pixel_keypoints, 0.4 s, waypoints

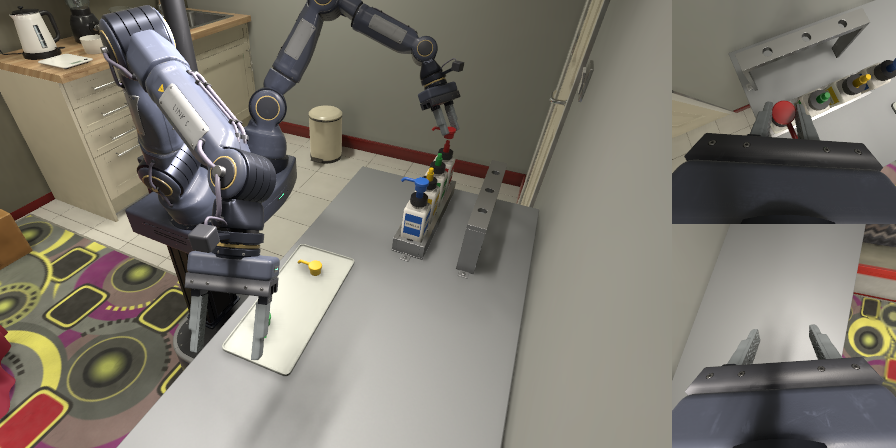R -144 160 534, -9 100 0, -99 -9 10, 72. L 322 -269 1142, 35 93 11, -81 36 -46, 32. Base. Camera 722, 0 -79 -62

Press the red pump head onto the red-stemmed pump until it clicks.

R399544500424685500358672500 L598302507609364514614361501 B500500500
